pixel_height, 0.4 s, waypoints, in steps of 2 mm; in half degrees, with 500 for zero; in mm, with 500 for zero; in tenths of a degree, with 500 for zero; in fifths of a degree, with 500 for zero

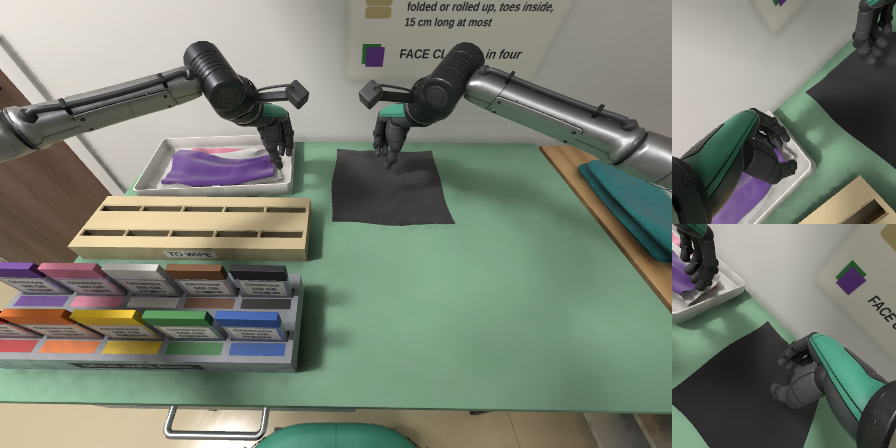R 100 335 462, -6 100 0, -22 -1 98, 29, tips 15 25 125, 21 69 126, 4 69 125, -12 70 121, -27 71 109. L -111 336 463, 4 100 0, -20 0 -98, 29, tips 15 -25 125, 21 -69 125, 4 -69 125, -13 -69 122, -28 -71 110. Base. Head 0 38. Camera 1217, 0 77 64, 100 0 0

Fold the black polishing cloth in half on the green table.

R383156441500500500499t500500499i500500500m500500500r500500500l500500500 L281156440500500500501t500500500i500500500m500500500r500500500 B498414487
